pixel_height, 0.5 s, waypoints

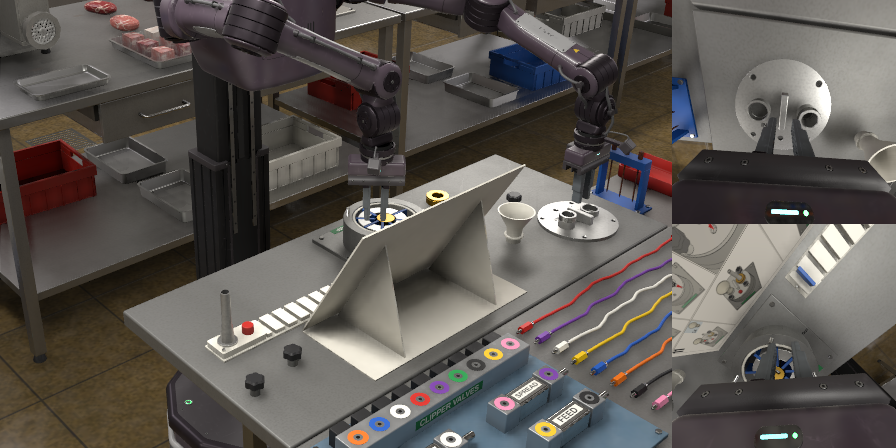R 90 892 1654, 0 100 0, -100 0 2, 21. L 554 943 1845, 0 100 0, -73 0 -69, 21. Base. Camera 1013, 1 49 87, 100 -1 0

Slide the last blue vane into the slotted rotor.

R350250088500417500500 L580194070 B500500500
